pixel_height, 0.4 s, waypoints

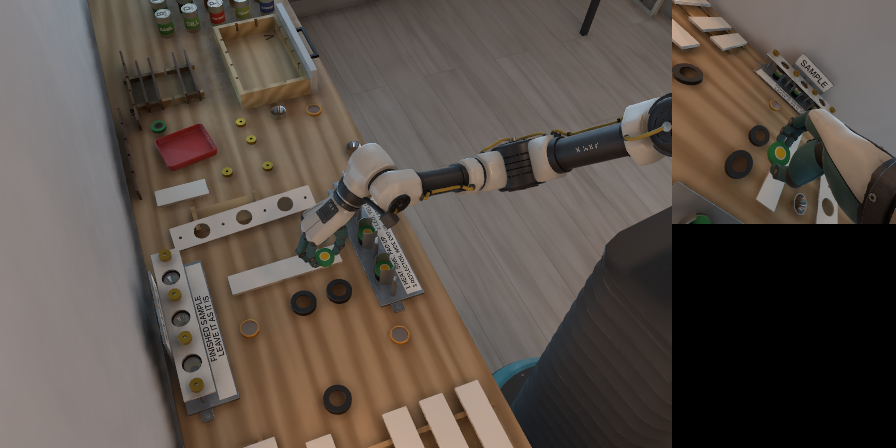R -24 1042 700, -2 100 -1, -89 -2 -46, 33, tips 14 21 124, 24 68 125, 6 68 125, -10 43 56, -22 41 51. Base. Camera 1158, 0 80 60, 100 0 0

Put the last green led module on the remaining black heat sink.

R323254117500500500485t500521495i499489497m501492498r500500500l501500500 B452446454
